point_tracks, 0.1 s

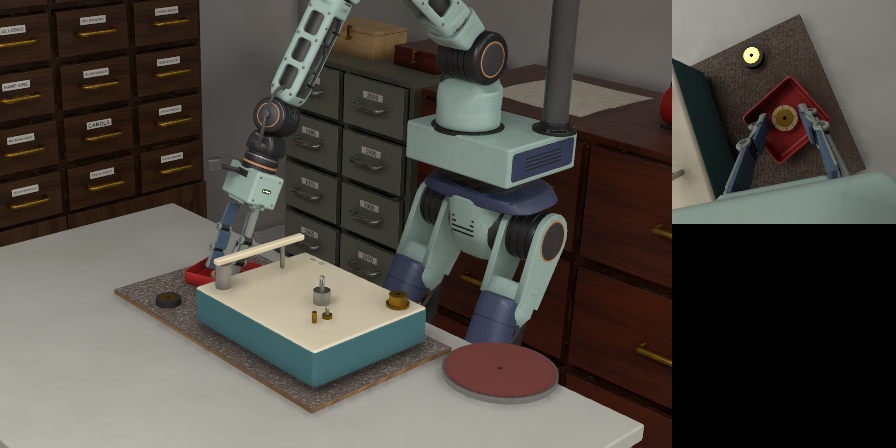R -202 71 1985, -35 93 10, -57 -30 77, 51. Base. Camera 828, 2 -93 -36
0: (245.8, 200.2, 1.972)
1: (233.2, 268.6, 1.957)
2: (213.8, 255.9, 2.012)
base: (0.000, 0.000, 0.000)

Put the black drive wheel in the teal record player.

0: (245.6, 190.0, 1.965)
1: (233.9, 259.2, 1.947)
2: (212.6, 245.4, 2.007)
